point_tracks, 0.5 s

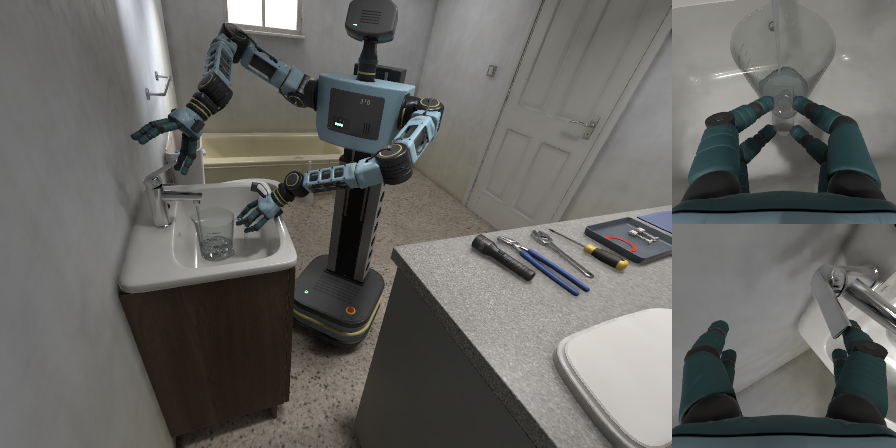R -445 -180 806, -55 82 -18, 34 41 85, 112, tips 19 -66 131, 19 66 131, -19 66 131, -19 -66 131. L -299 -3 1026, -82 55 18, -17 -54 83, 16, tips 19 15 131, 19 -17 131, -19 -17 131, -19 15 130. Camera 695, 11 -84 -54
0: (191.0, 117.5, 0.827)
1: (139.2, 136.3, 0.750)
2: (180.7, 167.3, 0.862)
3: (0.019, -0.066, 0.131)
4: (0.019, 0.066, 0.131)
5: (-0.019, 0.066, 0.131)
6: (-0.019, -0.066, 0.131)
10: (271.9, 201.4, 1.004)
11: (243.7, 219.2, 1.041)
12: (243.0, 225.0, 1.011)
13: (0.019, 0.015, 0.131)
14: (0.019, -0.017, 0.131)
15: (-0.019, -0.017, 0.131)
16: (-0.019, 0.015, 0.130)

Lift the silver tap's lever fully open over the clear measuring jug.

0: (197.2, 117.2, 0.838)
1: (148.1, 136.5, 0.764)
2: (185.7, 165.5, 0.870)
4: (0.019, 0.056, 0.134)
10: (275.7, 198.4, 1.000)
11: (247.5, 215.8, 1.042)
12: (246.7, 223.1, 1.004)
13: (0.019, 0.021, 0.131)
14: (0.019, -0.023, 0.131)
15: (-0.019, -0.022, 0.131)
16: (-0.019, 0.021, 0.131)
